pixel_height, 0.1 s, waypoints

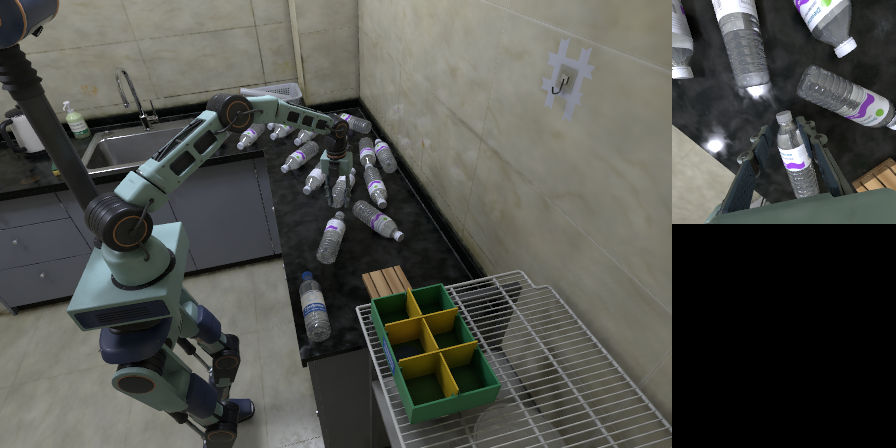R -41 834 1113, -2 100 -1, 97 1 -24, 45. Base. Camera 941, -4 65 76, 100 6 0

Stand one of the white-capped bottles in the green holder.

R338201098501501499500
